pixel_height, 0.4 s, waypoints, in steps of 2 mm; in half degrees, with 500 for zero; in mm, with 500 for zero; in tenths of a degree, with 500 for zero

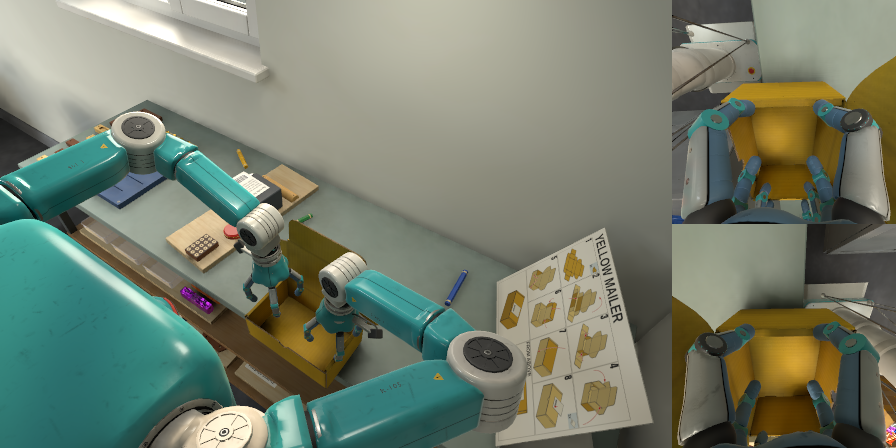R 21 805 447, -6 100 2, -98 -6 -17, 85, tips 0 -49 123, 49 0 123, 0 49 123, -49 0 123. L -111 789 537, 7 100 -5, -14 6 99, 84, tips 0 49 123, 48 0 123, 0 -49 123, -48 0 123. Base. Camera 1699, 2 72 70, 100 -3 0

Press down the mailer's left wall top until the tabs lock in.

R332336443503500501499t500501500i497500502m500500500r500500500 L275295452500498500501t500500499i500500500m500500500r500500500 B500500500
